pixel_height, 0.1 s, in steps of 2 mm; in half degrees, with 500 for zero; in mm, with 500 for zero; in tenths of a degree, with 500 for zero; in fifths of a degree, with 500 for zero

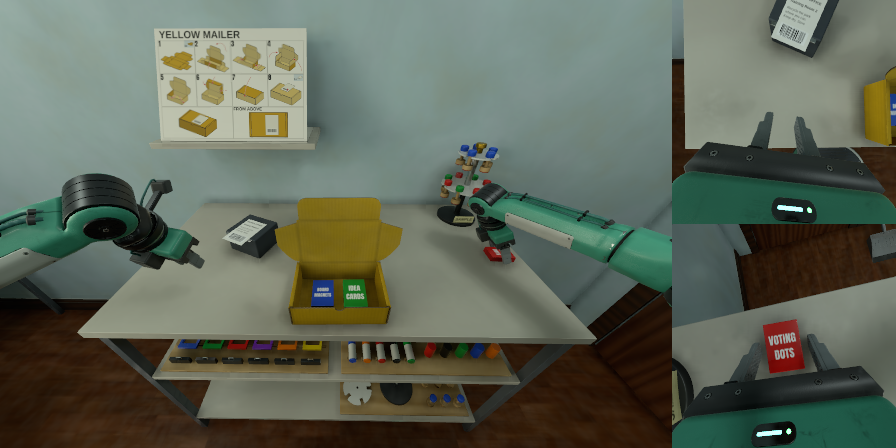R 516 477 527, 50 87 -3, -6 0 -100, 68. L -320 347 354, 1 90 43, 98 8 -19, 32. Base. Head 0 35. Camera 1298, 0 58 82, 100 0 0

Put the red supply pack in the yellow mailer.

R499250411500500500497 L189260476 E499500
